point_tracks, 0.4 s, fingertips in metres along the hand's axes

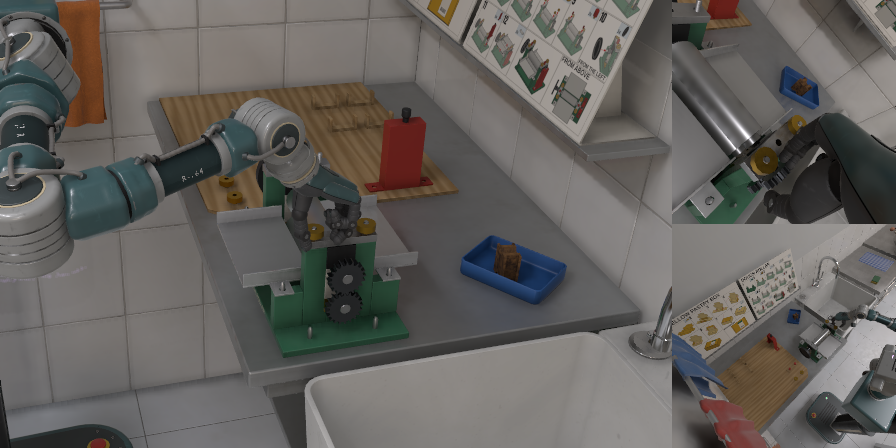R -21 19 1363, -6 87 49, 80 -25 54, 34, tips 15 22 124, 16 72 125, 5 70 125, -10 40 66, -22 39 60. Base. Camera 1739, 6 -86 -51
0: (324.8, 160.8, 1.304)
1: (304.8, 241.3, 1.348)
2: (335.2, 231.6, 1.377)
3 thumb: (0.015, 0.022, 0.124)
4 index: (0.016, 0.072, 0.125)
5 middle: (0.005, 0.070, 0.125)
6 ring: (-0.010, 0.040, 0.066)
7 little: (-0.022, 0.039, 0.060)
base: (0.000, 0.000, 0.000)

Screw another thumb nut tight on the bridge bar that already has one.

0: (316.9, 153.3, 1.319)
1: (310.8, 236.9, 1.357)
2: (313.6, 218.8, 1.402)
4 index: (0.024, 0.069, 0.125)
5 middle: (0.006, 0.070, 0.125)
base: (0.000, 0.002, 0.007)
